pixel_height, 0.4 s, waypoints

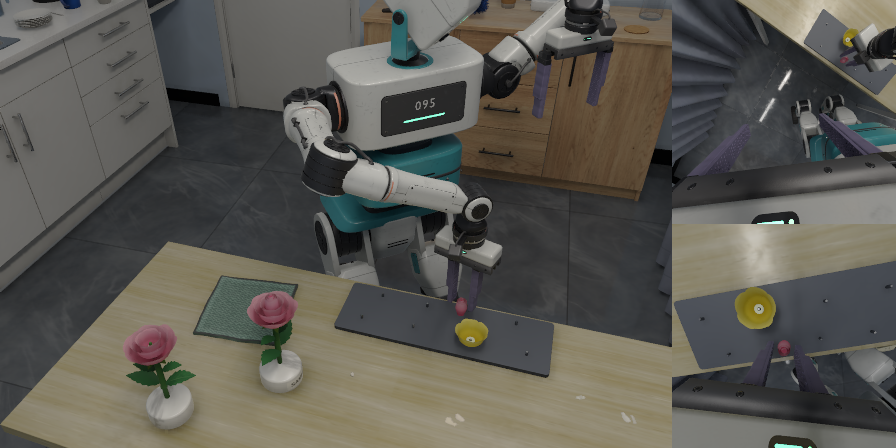R 238 942 982, 0 100 0, -79 0 61, 38. L 467 596 1208, 0 100 0, -94 0 -35, 128. Base. Camera 994, -2 59 80, 100 4 0

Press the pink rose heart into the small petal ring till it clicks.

R461299052500500500480 B500500500
